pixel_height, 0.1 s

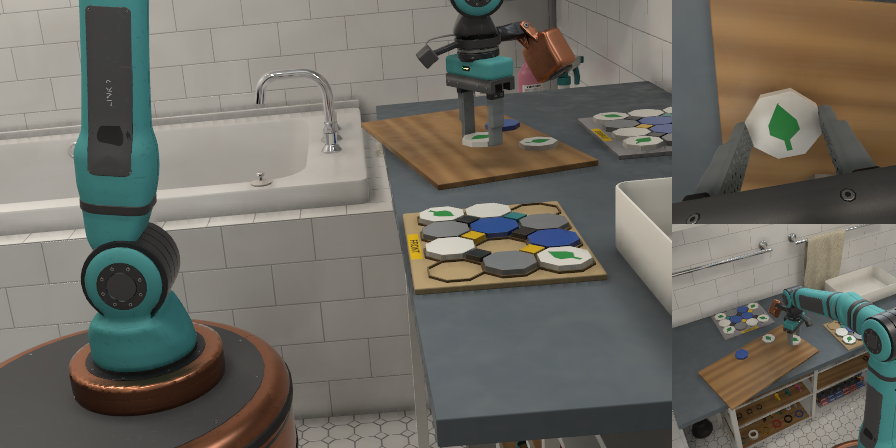R 195 356 1438, 0 100 1, -50 -1 87, 57. Camera 415, -3 32 95, 100 9 0

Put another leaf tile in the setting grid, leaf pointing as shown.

R493143059499493500490
